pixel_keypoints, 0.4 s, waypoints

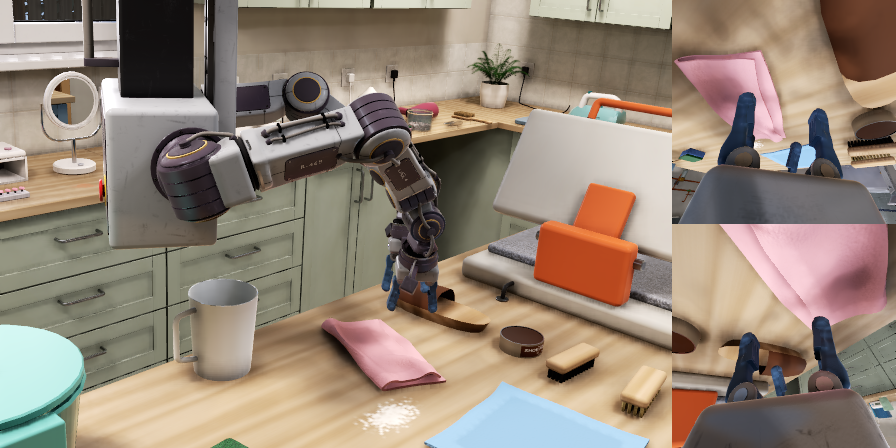R 139 145 1452, -6 85 52, -100 -5 -3, 60. L 134 118 1532, -5 99 9, 100 5 3, 60. Base. Camera 671, 6 -95 -31

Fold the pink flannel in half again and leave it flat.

R582535500596618500553615500 L572497500588591500548588500 B503576384
